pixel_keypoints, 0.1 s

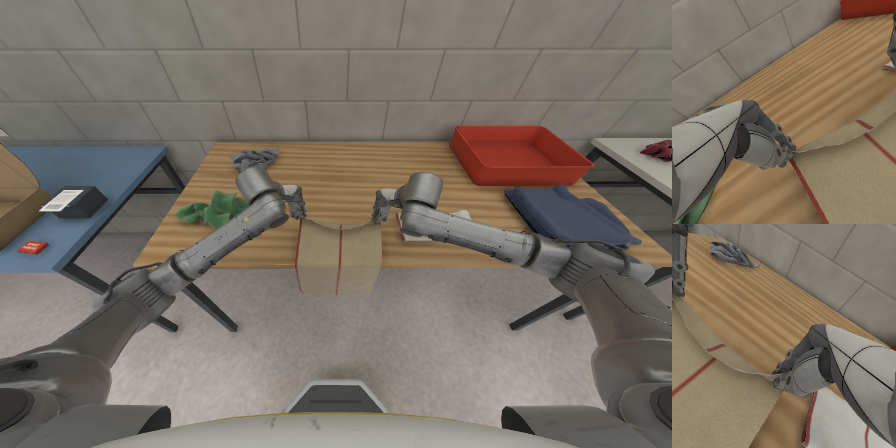R 135 -17 734, -16 67 72, -16 -74 66, 0, tips 17 44 135, 25 54 136, 8 51 136, -11 51 132. L -118 -29 737, 16 67 72, -17 74 -65, 0, tips 19 -51 134, 27 -58 137, 5 -43 131, -11 -51 131. Base. Head 0 49. Camera 621, 0 -66 -75

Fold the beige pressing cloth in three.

R549444538540491531537481539t505536482i494479490m497489494r500500500 L455439541465484539465477539t503468483i493525488m500503498r500499500 B500500500
